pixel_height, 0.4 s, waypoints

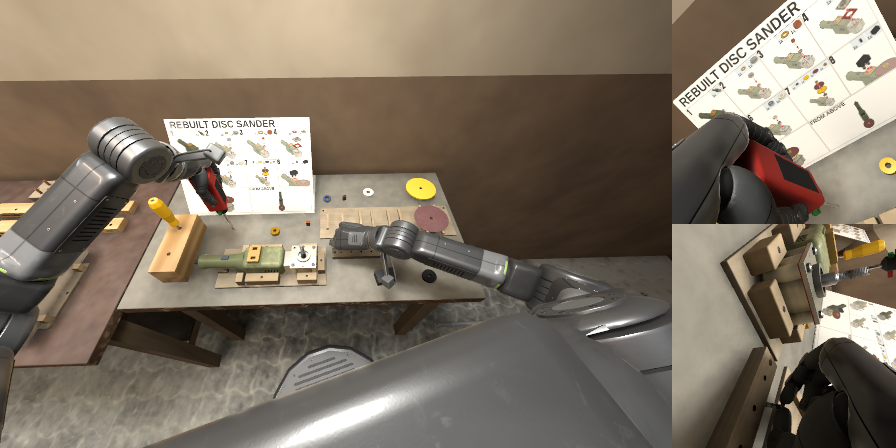R 27 617 384, -9 82 57, -100 -9 -3, 0, tips 18 35 106, 19 54 108, 7 43 69, -10 41 61, -21 40 55. L -286 408 388, 0 100 0, 11 0 -99, 36, tips 16 -21 124, 20 -72 126, 5 -71 125, -12 -69 120, -28 -67 109. Base. Head -17 53. Camera 640, 0 81 59, 100 0 0

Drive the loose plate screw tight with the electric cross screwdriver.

R343241023500500500500t500502499i500498499m500500500r500500500l501500501 L213192233500500500485t502463487i500520494m500510497r501507498 B500500500
